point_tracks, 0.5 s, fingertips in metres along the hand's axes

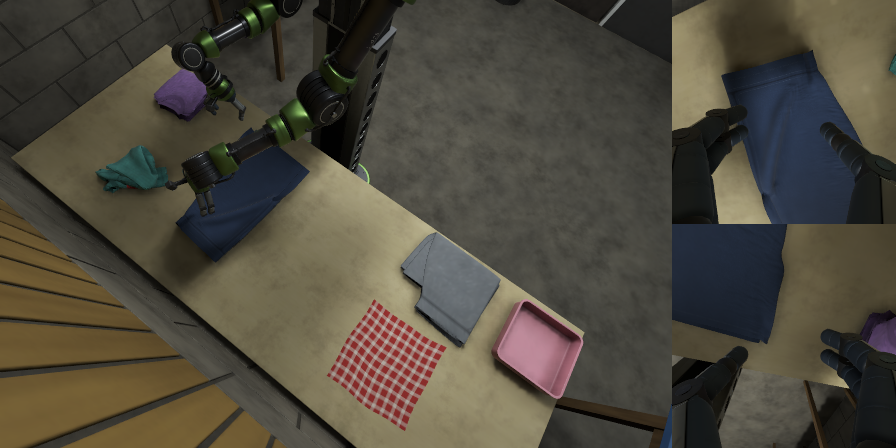R -377 -387 1133, -12 30 95, -96 -28 -4, 75, tips 0 -47 145, 12 46 146, -12 46 146. L -417 -75 1008, -24 51 83, -49 -80 35, 75, tips 0 47 146, 12 -46 147, -12 -45 147. Base. Camera 1113, 8 -35 -93
0: (219.5, 88.1, 1.019)
1: (240.1, 115.9, 1.135)
2: (213.4, 107.9, 1.131)
3 thumb: (0.000, -0.047, 0.145)
4 index: (0.012, 0.046, 0.146)
5 middle: (-0.012, 0.046, 0.146)
10: (196.2, 174.4, 0.909)
11: (195.2, 187.2, 1.025)
12: (205.9, 211.0, 0.992)
13 thumb: (0.000, 0.047, 0.146)
14 index: (0.012, -0.046, 0.147)
15 middle: (-0.012, -0.045, 0.147)
base: (0.000, 0.000, 0.000)

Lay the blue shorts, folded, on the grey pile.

0: (218.0, 99.4, 1.023)
1: (238.3, 124.4, 1.142)
2: (209.5, 124.2, 1.124)
10: (224.1, 174.8, 0.934)
11: (227.6, 185.0, 1.059)
12: (227.5, 210.4, 1.016)
14 index: (0.012, -0.045, 0.147)
15 middle: (-0.012, -0.046, 0.147)
